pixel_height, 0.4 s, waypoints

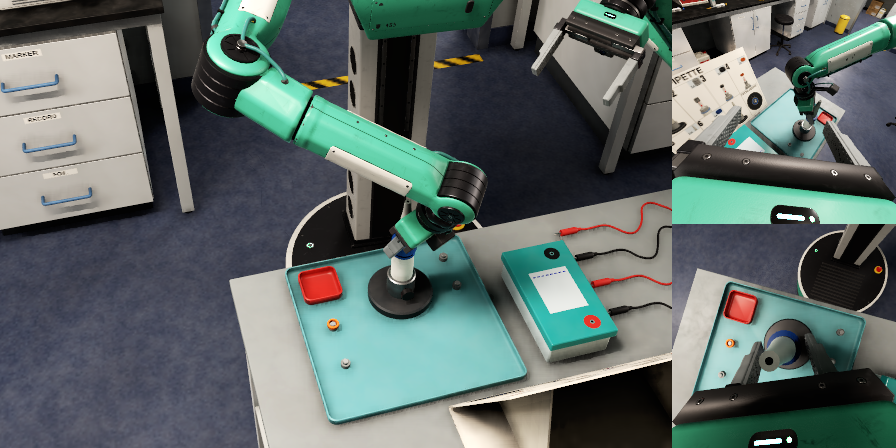R 115 1043 950, -31 89 35, 75 0 66, 55. L 356 769 1026, -56 49 -67, -75 3 66, 110. Camera 1191, 0 73 69, 100 0 0

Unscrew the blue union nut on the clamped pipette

R404240148500573500500 L572080422500500500500
